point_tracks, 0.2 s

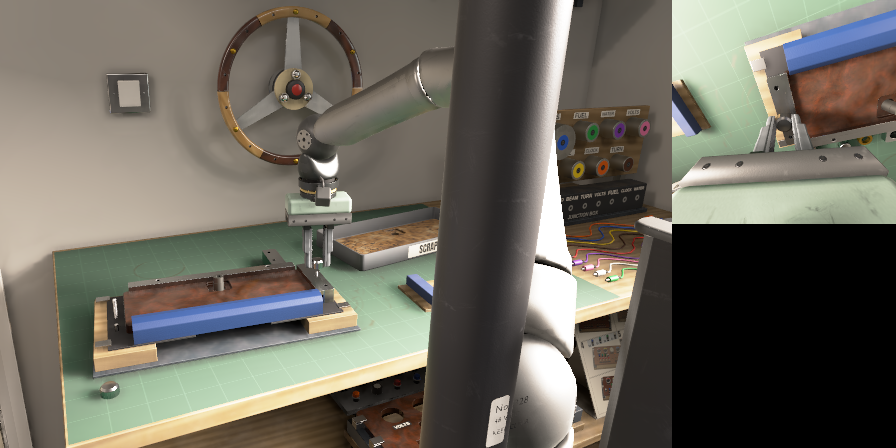R -34 64 1021, -2 94 33, -98 5 -20, 22. Base. Camera 1333, 2 -95 -32
0: (317.2, 194.8, 0.981)
1: (327.7, 257.6, 1.025)
2: (304.8, 259.0, 1.016)
base: (0.000, 0.000, 0.000)

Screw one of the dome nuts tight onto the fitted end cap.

0: (316.8, 195.9, 0.982)
1: (321.4, 259.0, 1.023)
2: (310.4, 259.6, 1.019)
